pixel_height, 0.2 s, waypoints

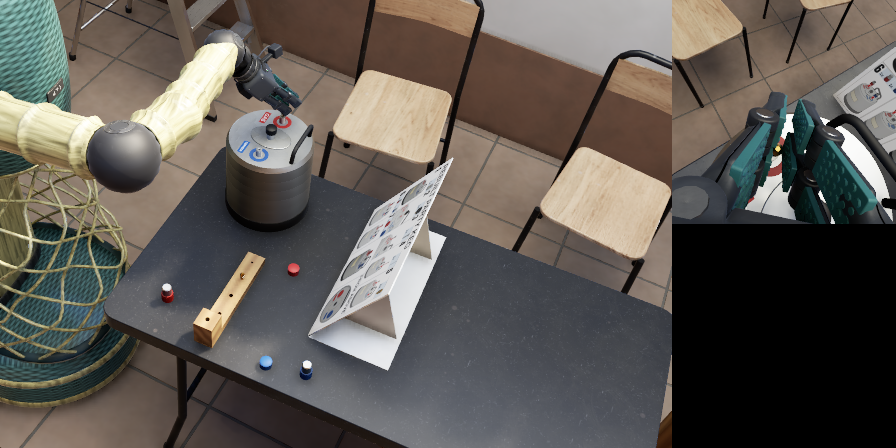R 18 1254 1418, 62 75 22, 34 0 -94, 9. Camera 1535, 8 76 64, 99 -10 0

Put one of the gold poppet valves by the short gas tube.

R287102278500500500491
